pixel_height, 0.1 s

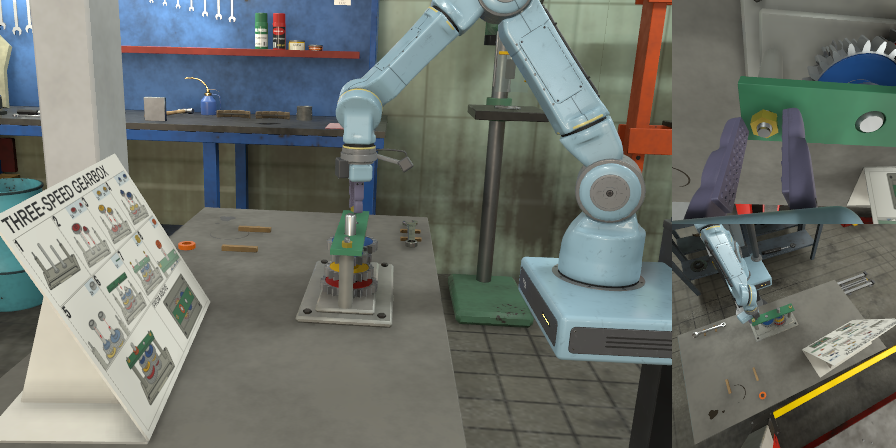R 49 304 1254, 1 100 0, 20 0 -98, 27. Base. Camera 448, 1 26 96, 100 -2 0

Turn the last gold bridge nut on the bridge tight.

R360205143499444500500 B500500500
